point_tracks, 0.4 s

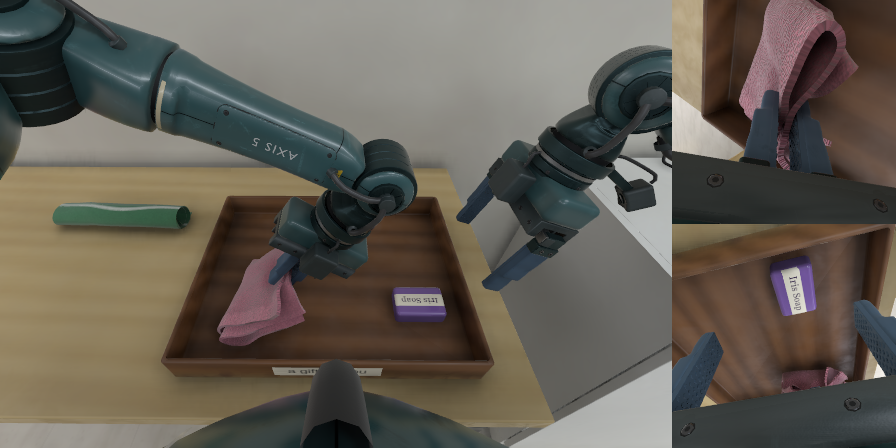R 185 27 399, -33 67 66, 0 70 -71, 102. L -74 74 433, -58 58 57, 81 42 40, 10. Base. Head 0 45. Camera 445, 0 -71 -70
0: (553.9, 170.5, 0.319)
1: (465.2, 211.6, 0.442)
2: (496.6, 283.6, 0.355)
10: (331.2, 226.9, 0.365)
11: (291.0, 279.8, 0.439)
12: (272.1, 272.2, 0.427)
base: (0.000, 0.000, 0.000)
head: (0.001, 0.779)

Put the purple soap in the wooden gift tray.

0: (633.4, 112.2, 0.293)
1: (532.7, 175.8, 0.423)
2: (587.9, 247.8, 0.329)
10: (380.2, 247.3, 0.390)
11: (333.1, 293.4, 0.464)
12: (319.1, 287.7, 0.454)
head: (0.003, 0.779)
